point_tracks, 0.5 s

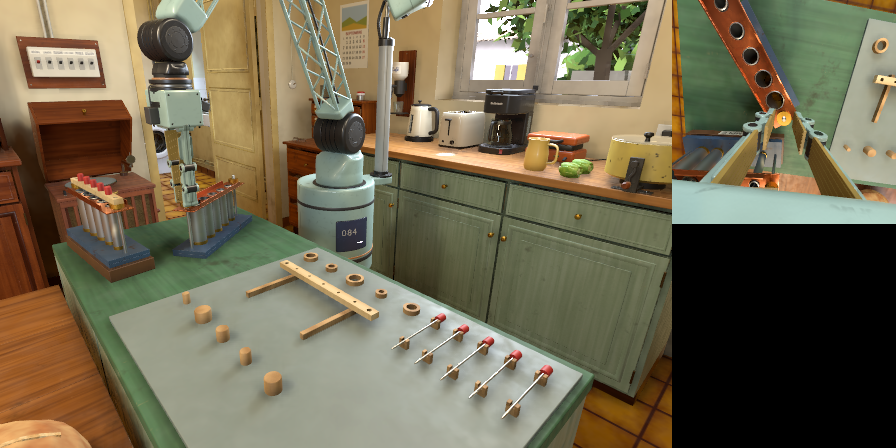R -365 -73 969, -1 94 34, 67 26 -69, 36. Base. Camera 426, 0 -94 -34
0: (177.9, 143.1, 0.927)
1: (179.7, 190.7, 0.988)
2: (189.3, 195.5, 0.949)
base: (0.000, 0.000, 0.000)

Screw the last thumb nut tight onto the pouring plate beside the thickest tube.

0: (177.9, 143.1, 0.927)
1: (180.9, 191.3, 0.983)
2: (187.9, 194.9, 0.954)
